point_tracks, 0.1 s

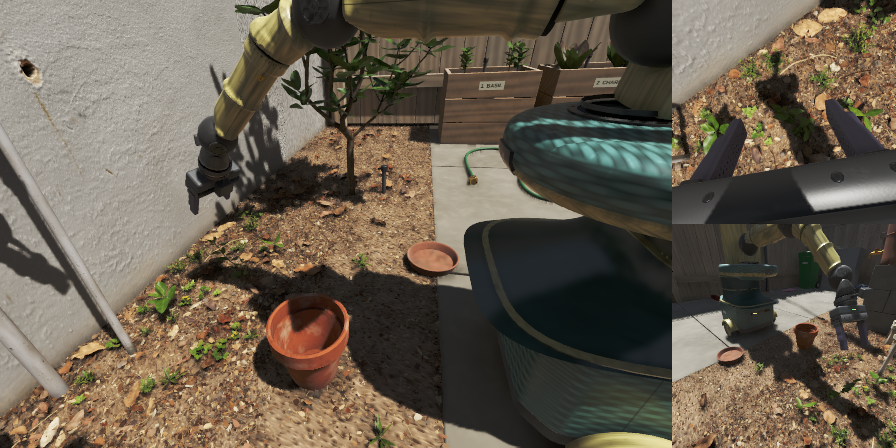R -318 -58 775, -38 53 76, 62 -46 63, 81. Camera 586, -6 -86 -51
0: (213.5, 169.1, 0.683)
1: (191.6, 208.9, 0.743)
2: (226.8, 192.4, 0.807)

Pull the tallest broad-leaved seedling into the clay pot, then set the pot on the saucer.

0: (216.3, 179.2, 0.696)
1: (194.5, 217.6, 0.755)
2: (228.9, 200.7, 0.819)
